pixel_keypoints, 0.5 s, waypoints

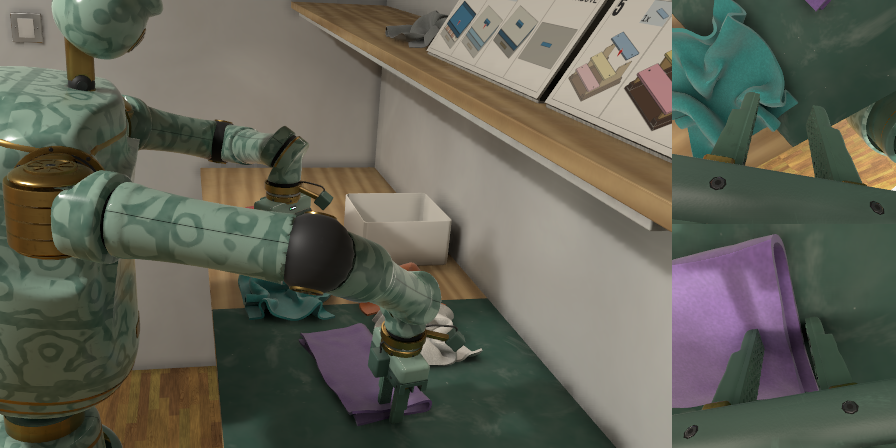R 88 291 1181, -10 88 47, 35 47 -81, 35. L -104 64 1403, -5 93 36, -62 25 -75, 40. Base. Camera 693, 5 -94 -35

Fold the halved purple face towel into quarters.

R563681504546755500556781512 L447460500 B500500500
